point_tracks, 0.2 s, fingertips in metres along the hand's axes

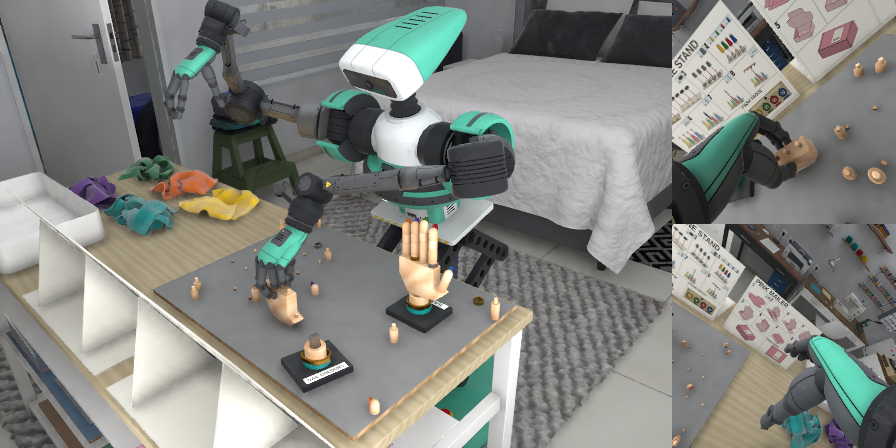R -316 -269 1325, 5 90 44, -72 34 -60, 96, tips 15 -12 123, 21 106 124, 4 106 125, -13 107 122, -28 104 102. L -120 133 1183, 6 90 43, 76 -32 56, 21, tips 15 -26 124, 24 -62 125, 6 -63 125, -10 -40 64, -21 -39 58. Base. Camera 1512, -6 -90 -44
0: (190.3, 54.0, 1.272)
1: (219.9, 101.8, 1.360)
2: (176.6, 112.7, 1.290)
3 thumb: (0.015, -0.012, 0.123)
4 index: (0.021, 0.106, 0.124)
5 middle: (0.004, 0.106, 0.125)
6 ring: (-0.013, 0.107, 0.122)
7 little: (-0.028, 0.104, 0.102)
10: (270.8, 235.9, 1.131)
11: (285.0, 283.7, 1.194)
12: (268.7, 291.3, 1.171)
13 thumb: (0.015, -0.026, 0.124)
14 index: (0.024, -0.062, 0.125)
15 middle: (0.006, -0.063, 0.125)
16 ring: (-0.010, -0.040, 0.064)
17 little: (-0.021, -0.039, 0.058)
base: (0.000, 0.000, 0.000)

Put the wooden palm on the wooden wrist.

0: (190.4, 53.9, 1.272)
1: (220.0, 101.7, 1.360)
2: (176.7, 112.6, 1.290)
10: (270.6, 235.9, 1.131)
11: (282.0, 285.1, 1.190)
12: (271.6, 289.9, 1.175)
13 thumb: (0.018, -0.056, 0.113)
14 index: (0.021, -0.046, 0.120)
15 middle: (0.005, -0.049, 0.118)
16 ring: (-0.010, -0.040, 0.061)
17 little: (-0.020, -0.039, 0.056)
